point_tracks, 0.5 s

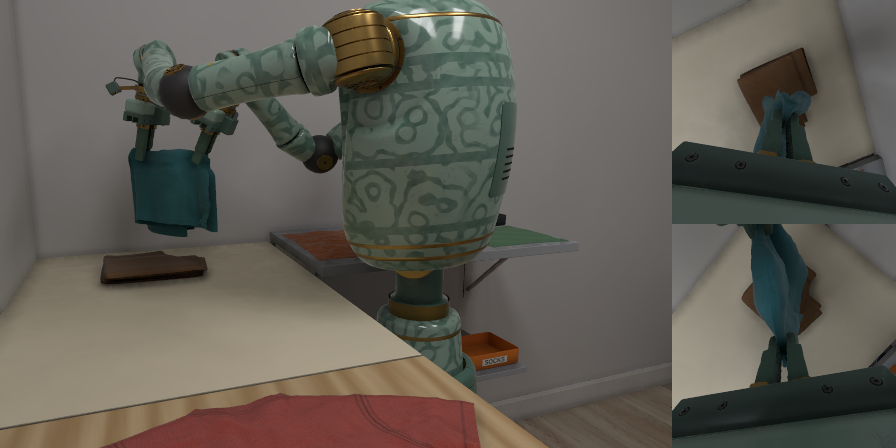R -300 -145 1164, -43 86 26, 25 -17 95, 9. L -438 -156 1197, -21 95 22, 24 -17 96, 7. Base. Camera 1125, 0 -99 -17
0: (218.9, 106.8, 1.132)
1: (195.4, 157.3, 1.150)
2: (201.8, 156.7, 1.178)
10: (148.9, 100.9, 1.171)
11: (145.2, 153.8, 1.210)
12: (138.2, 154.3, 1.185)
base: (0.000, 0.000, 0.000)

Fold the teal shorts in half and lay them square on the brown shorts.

0: (216.3, 109.0, 1.143)
1: (193.9, 158.9, 1.166)
2: (199.1, 157.6, 1.191)
10: (144.5, 103.0, 1.170)
11: (141.0, 154.9, 1.216)
12: (135.1, 156.2, 1.192)
base: (0.000, 0.000, -0.001)
